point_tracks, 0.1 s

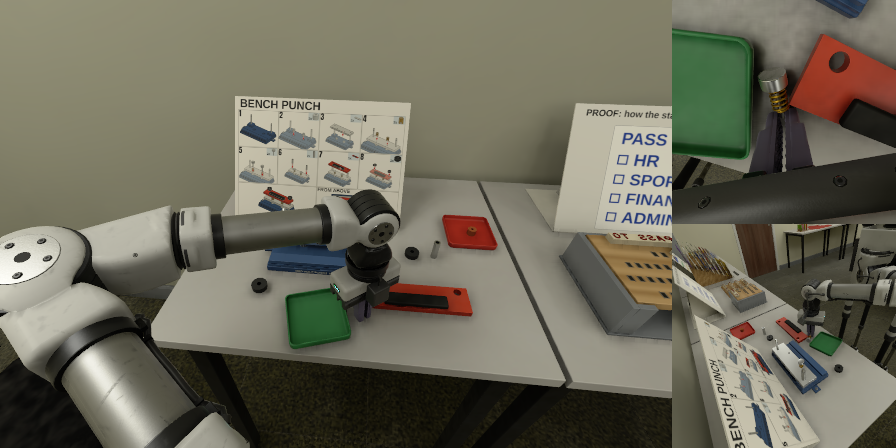R 49 164 584, 0 77 64, 86 -33 40, 5. Base. Head 5 40. Camera 515, 0 -77 -64
0: (365.4, 267.4, 0.507)
1: (355.7, 314.1, 0.579)
2: (366.9, 308.2, 0.589)
base: (0.000, 0.000, 0.000)
head: (0.080, 0.699)

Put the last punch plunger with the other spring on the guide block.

0: (365.3, 267.3, 0.507)
1: (356.8, 313.5, 0.580)
2: (365.8, 308.7, 0.588)
head: (0.079, 0.699)
